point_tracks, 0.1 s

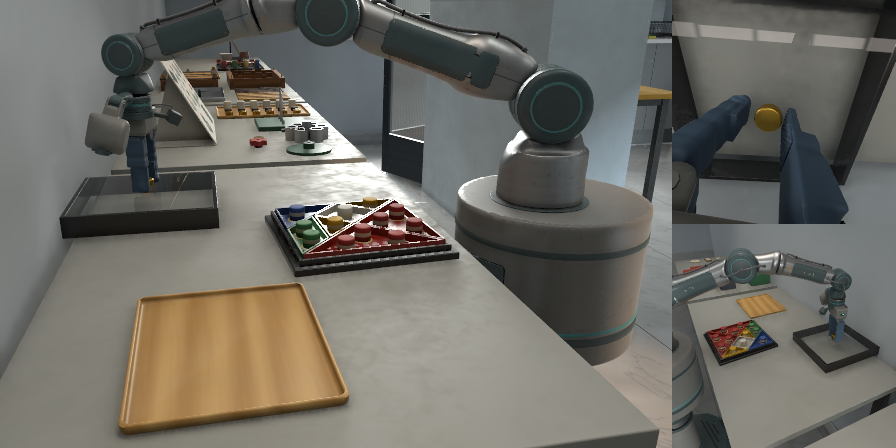R -379 -75 1227, -1 94 33, -2 33 -94, 42. Base. Camera 394, 0 -94 -33
0: (134.8, 123.2, 1.187)
1: (145.8, 180.2, 1.256)
2: (135.9, 188.9, 1.198)
base: (0.000, 0.000, 0.000)

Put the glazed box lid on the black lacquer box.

0: (135.0, 123.1, 1.187)
1: (144.2, 181.5, 1.246)
2: (137.6, 187.2, 1.207)
